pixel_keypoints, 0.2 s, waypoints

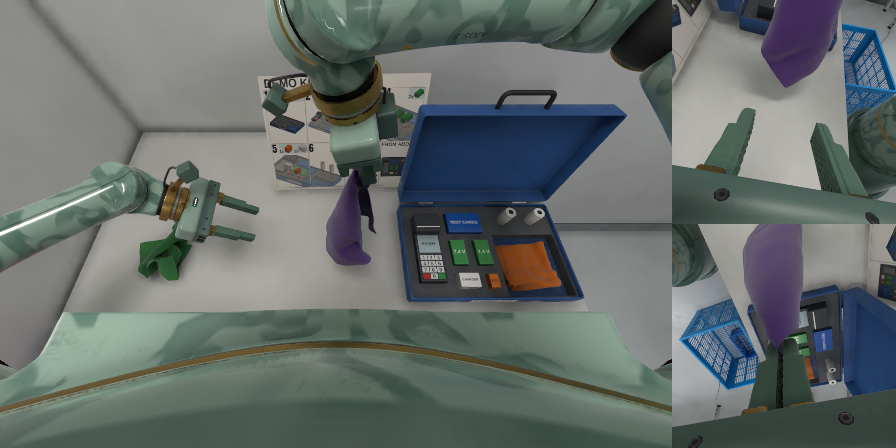R 47 -72 379, 26 43 86, 0 -89 45, 2. L -175 -2 537, 81 26 52, 0 89 -45, 51. Base. Head 0 63. Camera 668, 0 -45 -89

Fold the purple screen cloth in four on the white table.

R514324496533435497530413503 B500500500
